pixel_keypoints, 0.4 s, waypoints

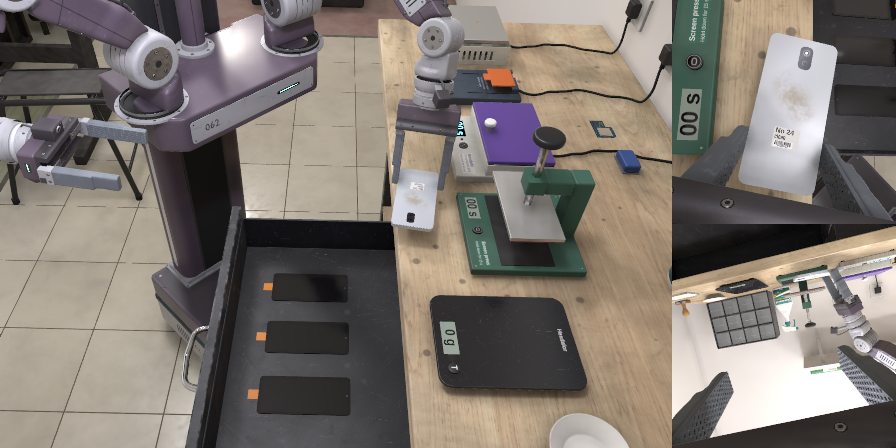R -328 -103 936, 99 14 -1, 11 -68 73, 110. L 156 -85 1135, -9 91 41, -98 -16 12, 75. Camera 946, 2 -71 -70

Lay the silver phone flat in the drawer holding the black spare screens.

R219400500279456503307383505 L556350481531446474576444489
